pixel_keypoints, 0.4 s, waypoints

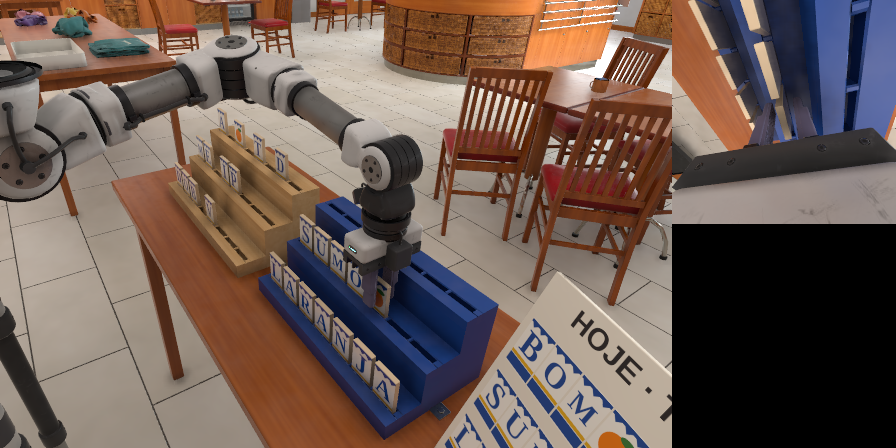R 67 110 720, -2 85 53, 82 -28 49, 26. Base. Camera 592, 2 -85 -52

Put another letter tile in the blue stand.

R545451469
